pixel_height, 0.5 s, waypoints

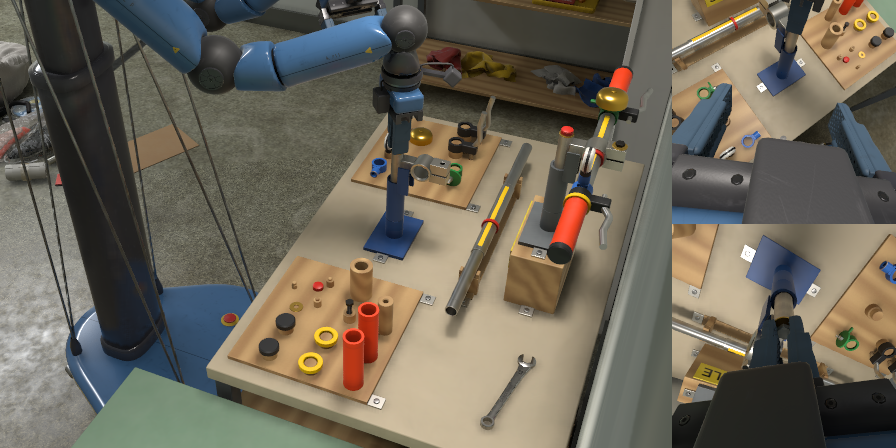R 101 880 1282, -1 100 0, -27 0 96, 12. L 41 784 1457, 28 67 -69, -93 -1 -38, 94. Base. Camera 1088, -1 64 77, 100 1 0

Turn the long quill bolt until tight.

R397143208500512500511 L362047304 B500500500
